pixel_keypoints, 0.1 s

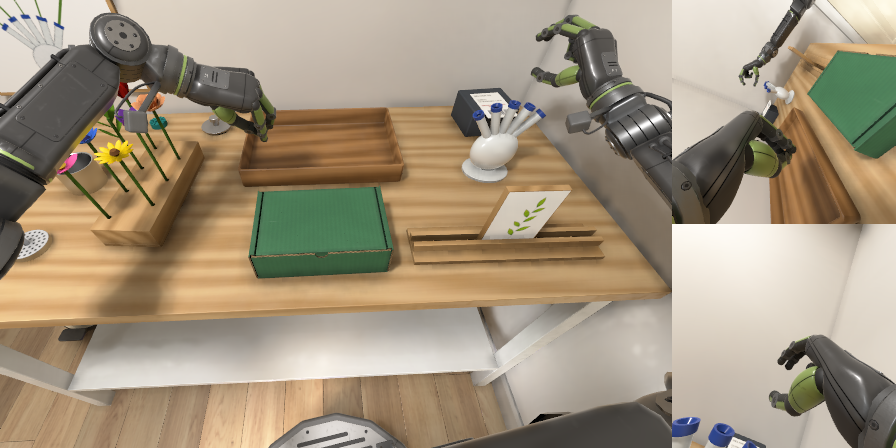R 388 -318 586, -31 -46 83, -2 -87 -49, 42, tips 15 19 124, 24 75 126, 6 76 125, -10 40 66, -21 39 60. L -137 -168 565, 24 31 92, -97 12 22, 0, tips 15 -45 122, 26 -51 126, 5 -51 125, -10 -41 61, -22 -40 54. Base. Camera 1286, 0 -64 -77

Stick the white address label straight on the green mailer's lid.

R770246500698276502709215497t500500500m500500500r500500500l500500500 L385289501t499500500i499500500m500499500r500500500l501500500 B519475523
